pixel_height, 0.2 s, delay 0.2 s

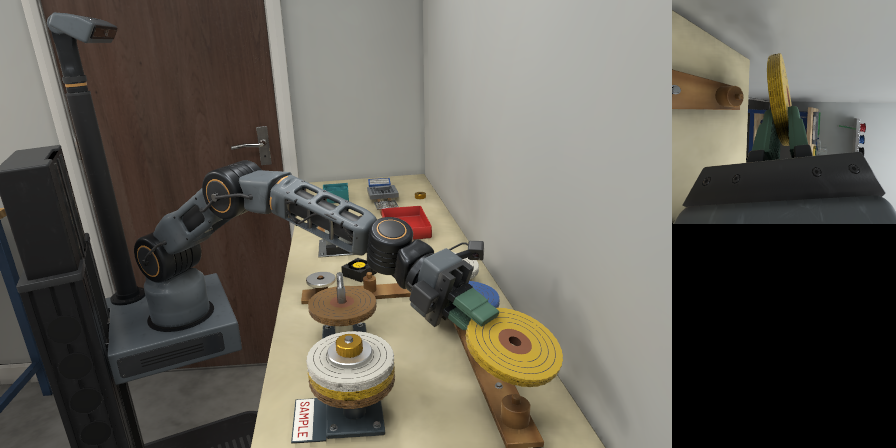R 174 385 610, 60 33 -73, 19 -94 -26, 14. Base. Camera 535, -3 35 94, 100 8 0

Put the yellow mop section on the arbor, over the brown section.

R449289183499485498495 B500500500
